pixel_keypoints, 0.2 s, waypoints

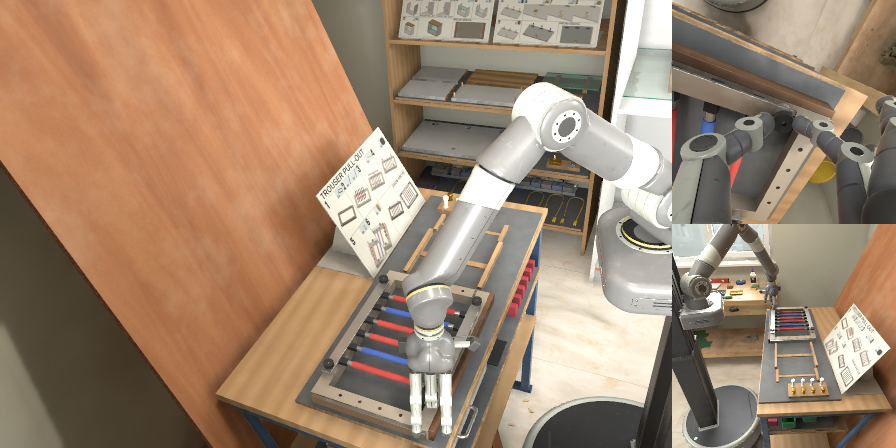R 210 364 1377, 12 84 54, -14 55 -82, 19, tips 0 -23 175, 30 105 171, 0 20 177, -30 108 170. Base. Camera 2060, -12 -81 -58

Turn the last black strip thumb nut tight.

R594687500597741495591752507t500509497i500494503m500487496r500496502
